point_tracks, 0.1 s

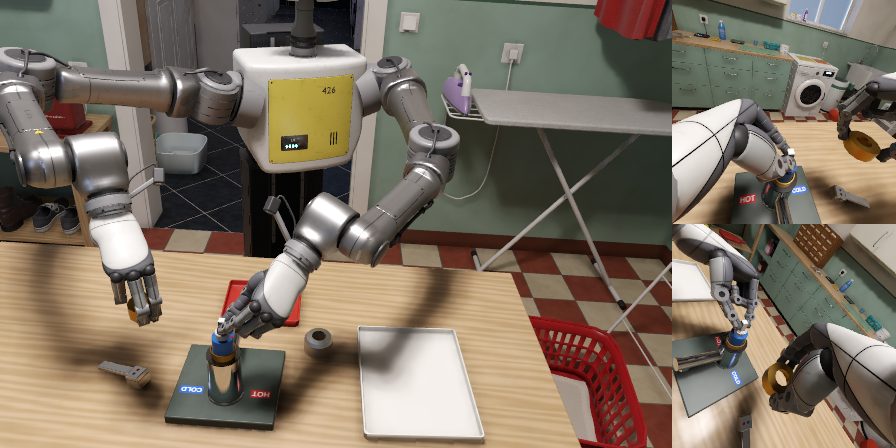R -301 125 855, -6 85 53, 49 48 -73, 42, tips 14 20 134, 26 79 136, 7 79 136, -11 47 60. L -173 159 864, -75 57 34, -3 -53 84, 0, tips 17 -38 134, 18 -58 135, 7 -49 68, -11 -46 60. Base. Camera 773, 6 -85 -52
0: (131.1, 239.1, 0.792)
1: (137.4, 291.6, 0.878)
2: (146.7, 315.2, 0.833)
3: (0.014, 0.020, 0.134)
4: (0.026, 0.079, 0.136)
5: (0.007, 0.079, 0.136)
6: (-0.011, 0.047, 0.060)
10: (279.5, 283.6, 0.823)
11: (225.9, 319.8, 0.872)
12: (224.1, 328.6, 0.855)
13: (0.017, -0.038, 0.134)
14: (0.018, -0.058, 0.135)
15: (0.007, -0.049, 0.068)
16: (-0.011, -0.046, 0.060)
base: (0.000, 0.000, 0.000)

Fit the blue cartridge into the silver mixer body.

0: (130.9, 239.0, 0.792)
1: (138.4, 294.3, 0.872)
2: (145.4, 312.1, 0.838)
3: (0.010, 0.037, 0.130)
4: (0.025, 0.071, 0.134)
5: (0.007, 0.073, 0.134)
6: (-0.011, 0.046, 0.061)
10: (279.0, 287.9, 0.828)
11: (225.9, 323.7, 0.877)
12: (224.0, 332.5, 0.860)
13: (0.019, -0.060, 0.126)
14: (0.022, -0.036, 0.126)
